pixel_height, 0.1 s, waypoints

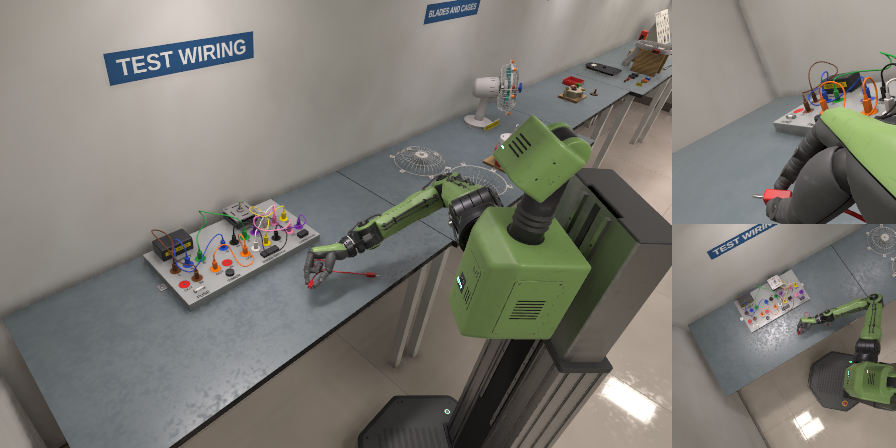R 7 890 895, -32 54 -78, -95 -18 26, 1, tips 16 34 124, 16 55 125, 6 44 65, -10 41 57. Base. Camera 957, 5 61 79, 100 -9 0

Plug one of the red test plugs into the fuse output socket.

R306272111492484520499t501513496i502488496m500501497r500500500 B500500500
